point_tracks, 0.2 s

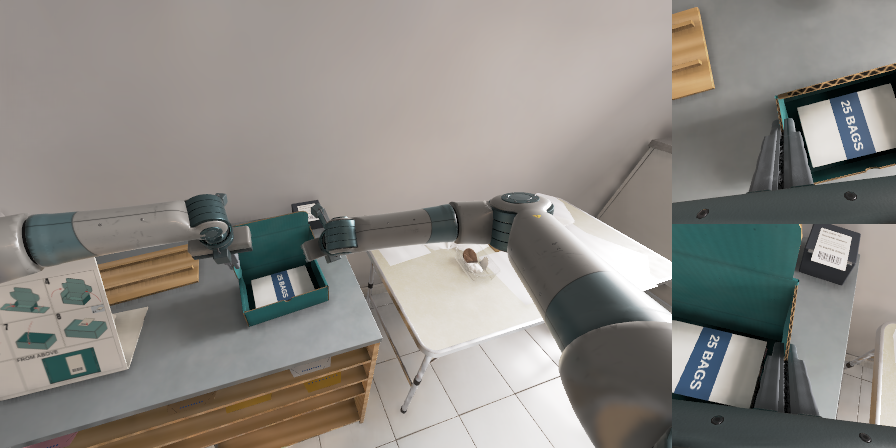R -59 85 809, -28 23 93, 89 -30 34, 2. L -281 110 731, -13 48 87, 97 -14 22, 2. Base. Camera 718, 0 -78 -63
0: (325.3, 244.8, 0.696)
1: (312.5, 251.9, 0.805)
2: (319.1, 249.5, 0.812)
10: (222.9, 245.4, 0.626)
11: (237.4, 262.3, 0.733)
12: (229.1, 263.6, 0.728)
base: (0.000, 0.000, 0.000)

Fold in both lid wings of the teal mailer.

0: (319.9, 254.7, 0.689)
1: (310.0, 255.4, 0.803)
2: (316.5, 254.1, 0.808)
10: (229.5, 253.4, 0.623)
11: (240.7, 265.2, 0.734)
12: (233.3, 267.6, 0.727)
